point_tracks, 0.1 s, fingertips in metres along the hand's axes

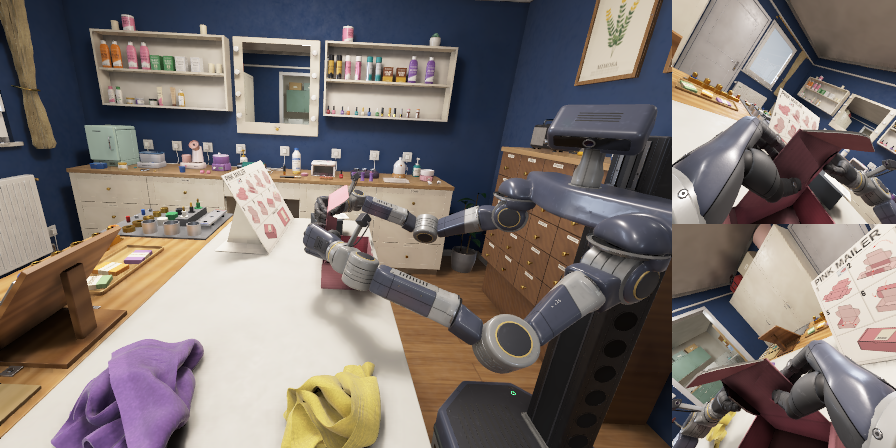R -33 -35 1010, -1 45 -89, -98 -20 -9, 1, tips 16 30 124, 21 47 124, 4 46 125, -12 45 119, -27 49 109. L -35 14 873, 7 -17 98, 94 33 -1, 20, tips 15 -12 125, 21 -48 125, 4 -47 124, -12 -47 122, -28 -50 110. Base. Camera 1251, 5 -95 -32
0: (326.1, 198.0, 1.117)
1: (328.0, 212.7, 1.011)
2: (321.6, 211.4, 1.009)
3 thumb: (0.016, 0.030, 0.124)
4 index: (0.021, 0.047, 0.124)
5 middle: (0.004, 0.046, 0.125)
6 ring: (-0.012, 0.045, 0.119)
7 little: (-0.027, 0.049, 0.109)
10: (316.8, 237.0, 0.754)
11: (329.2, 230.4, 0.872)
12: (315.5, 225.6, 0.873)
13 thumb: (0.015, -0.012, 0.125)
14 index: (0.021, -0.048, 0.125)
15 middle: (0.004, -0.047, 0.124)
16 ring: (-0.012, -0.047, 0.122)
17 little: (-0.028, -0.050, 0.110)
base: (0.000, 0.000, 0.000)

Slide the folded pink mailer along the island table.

0: (326.1, 198.1, 1.119)
1: (327.7, 212.8, 1.013)
2: (321.6, 211.5, 1.011)
3 thumb: (0.015, 0.061, 0.111)
4 index: (0.019, 0.028, 0.114)
5 middle: (0.006, 0.032, 0.116)
6 ring: (-0.012, 0.044, 0.119)
10: (316.9, 237.2, 0.754)
11: (325.7, 229.3, 0.872)
12: (319.0, 226.9, 0.872)
13 thumb: (0.015, -0.027, 0.123)
14 index: (0.019, -0.038, 0.121)
15 middle: (0.004, -0.043, 0.123)
